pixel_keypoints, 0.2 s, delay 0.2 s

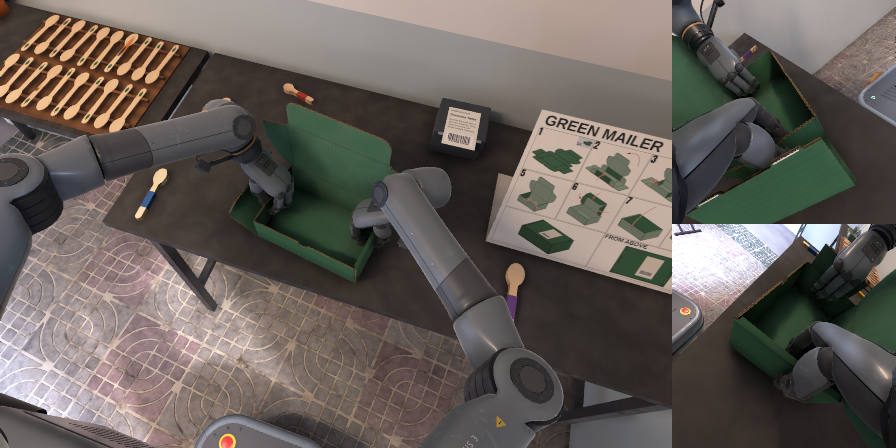R 77 38 940, 14 57 81, -91 -25 33, 4, tips 16 37 122, 24 57 122, 6 57 124, -13 55 120. L -144 -40 969, -10 51 85, -90 -41 14, 0, tips 17 -40 123, 24 -53 124, 6 -53 125, -13 -48 119. Base. Camera 1659, 0 -47 -88

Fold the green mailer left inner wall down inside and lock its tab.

R538479496539528502532524498t505532483i499483493m500491496r500496498 L434423502431470502439475502t508465481i499517491m500516491r500502499 B500500500
